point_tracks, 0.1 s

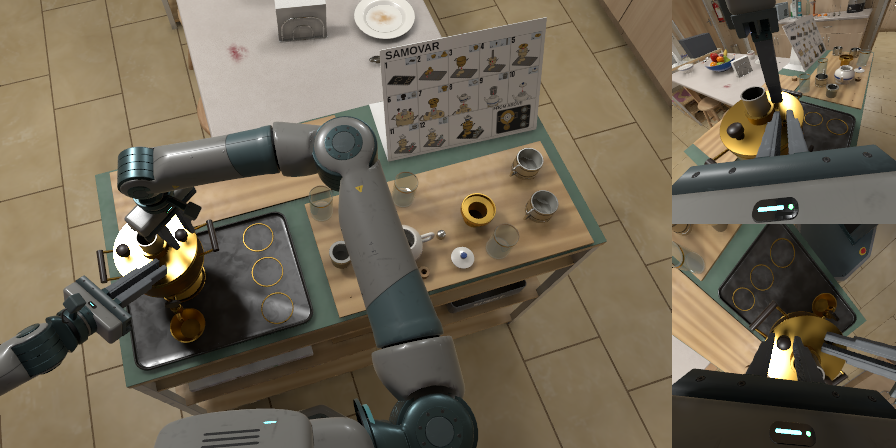R -320 23 1157, 0 41 91, -59 74 -33, 34. L -361 92 1131, 56 -47 69, 79 56 -26, 11. Base. Camera 1294, 0 -41 -91
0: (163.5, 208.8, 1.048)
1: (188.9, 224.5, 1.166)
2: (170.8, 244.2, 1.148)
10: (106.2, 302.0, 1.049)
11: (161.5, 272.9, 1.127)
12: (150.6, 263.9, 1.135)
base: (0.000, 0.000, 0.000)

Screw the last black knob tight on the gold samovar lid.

0: (163.8, 208.6, 1.048)
1: (188.7, 224.1, 1.167)
2: (171.7, 244.4, 1.148)
10: (106.5, 302.0, 1.050)
11: (159.7, 271.5, 1.130)
12: (152.7, 265.7, 1.136)
